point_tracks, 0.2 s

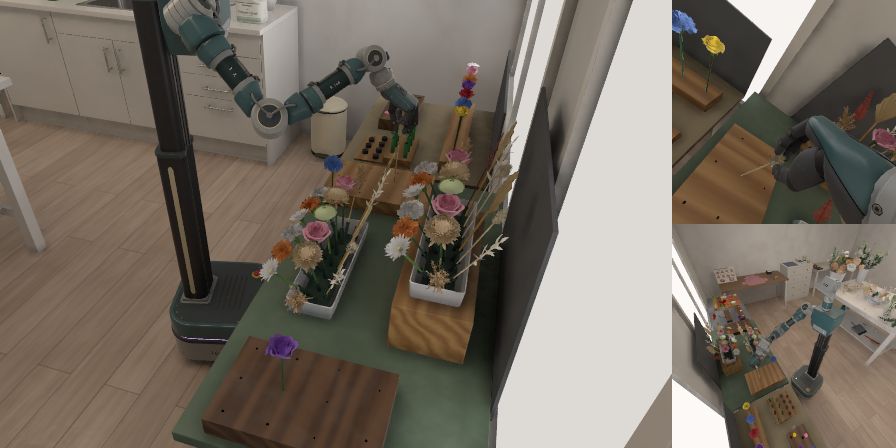R 192 -282 1494, -3 79 61, 96 20 -20, 11, tips 15 32 124, 24 58 125, 6 57 125, -10 40 59, -20 38 56. Base. Camera 893, 3 -81 -59
0: (405.5, 87.6, 1.421)
1: (395.5, 125.8, 1.497)
2: (405.9, 127.5, 1.491)
3: (0.015, 0.032, 0.124)
4: (0.024, 0.058, 0.125)
5: (0.006, 0.057, 0.125)
6: (-0.010, 0.040, 0.059)
7: (-0.020, 0.038, 0.056)
base: (0.000, 0.000, 0.000)

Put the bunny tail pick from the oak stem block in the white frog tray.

0: (404.0, 86.6, 1.424)
1: (396.4, 125.4, 1.498)
2: (403.1, 126.4, 1.494)
3: (0.016, 0.039, 0.122)
4: (0.023, 0.055, 0.124)
5: (0.006, 0.053, 0.124)
7: (-0.020, 0.039, 0.056)
